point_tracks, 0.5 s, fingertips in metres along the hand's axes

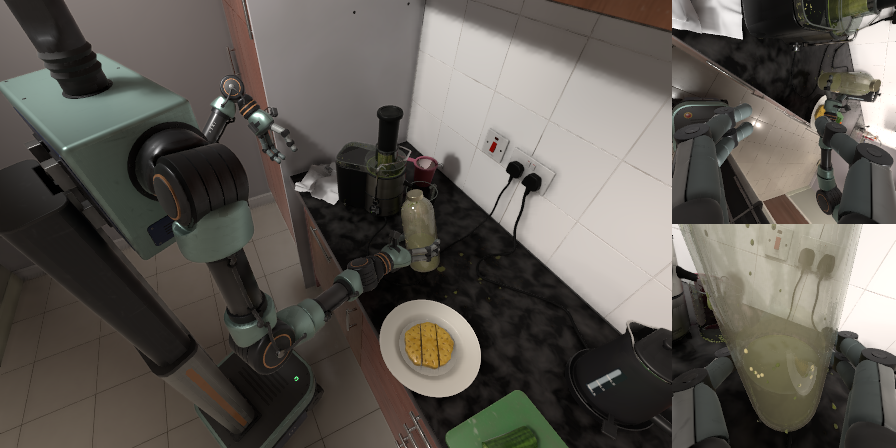R 254 49 949, 79 -35 50, 60 30 -74, 82, tips 0 -52 145, 12 47 147, -12 47 147. L -159 -226 1018, 61 73 31, 61 -19 -77, 70, tips 0 44 145, 12 -43 147, -12 -43 147. Camera 1770, -4 -68 -73
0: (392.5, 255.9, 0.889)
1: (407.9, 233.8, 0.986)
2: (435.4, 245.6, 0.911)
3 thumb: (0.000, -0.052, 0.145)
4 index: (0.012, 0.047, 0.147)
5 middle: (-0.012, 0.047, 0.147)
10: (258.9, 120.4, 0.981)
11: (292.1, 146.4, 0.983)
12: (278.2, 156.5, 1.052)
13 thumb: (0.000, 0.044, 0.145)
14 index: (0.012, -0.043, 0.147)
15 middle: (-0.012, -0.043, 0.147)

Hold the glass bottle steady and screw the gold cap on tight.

0: (404.2, 258.7, 0.898)
1: (433.6, 241.0, 0.961)
2: (450.7, 258.8, 0.891)
3 thumb: (0.000, -0.018, 0.141)
4 index: (0.012, 0.021, 0.144)
5 middle: (-0.012, 0.021, 0.143)
10: (258.6, 120.4, 0.981)
11: (291.9, 146.3, 0.983)
12: (277.9, 156.7, 1.053)
13 thumb: (0.000, 0.045, 0.145)
